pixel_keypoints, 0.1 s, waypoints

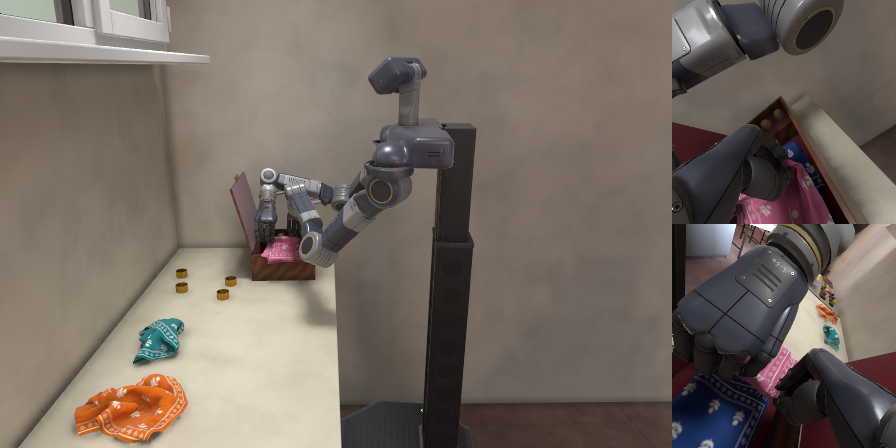R -241 58 1914, 0 96 28, 2 28 -96, 0, tips 16 38 124, 21 51 126, 4 45 125, -12 47 122, -27 81 110. L -125 56 1920, 0 96 30, 2 30 -95, 0, tips 17 -42 122, 20 -56 124, 4 -48 126, -12 -47 121, -28 -49 109. Base. Camera 1542, 0 -96 -29

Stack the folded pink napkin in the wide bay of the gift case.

R434477508435523508434525509t504535481i497477488m501491494l500500500 L465477508466524509466522509t503472484i500516493m502513493r500499500l500499500 B499501500
